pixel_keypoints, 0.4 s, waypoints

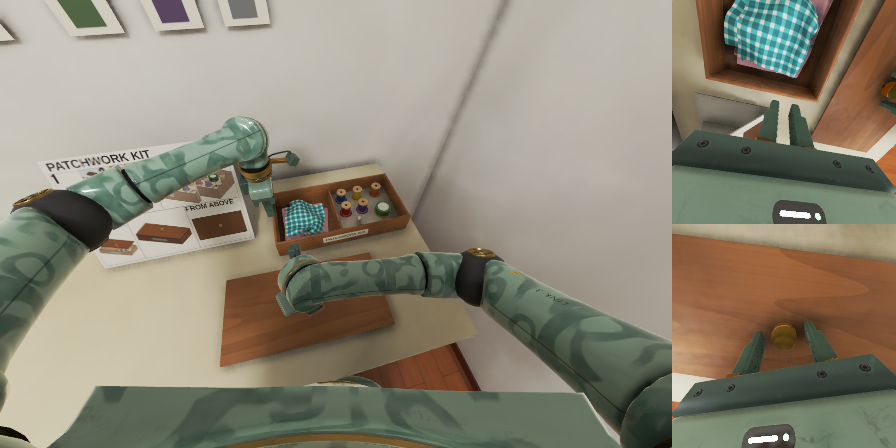R -78 185 560, -13 42 90, 84 -43 33, 55. L -177 -40 604, -1 61 79, 26 77 -59, 15. Base. Head 1 53. Camera 594, 0 -60 -80

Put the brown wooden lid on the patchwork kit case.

R469598500461615510475602490 L422425500434484501433469501 B500500500 E497501
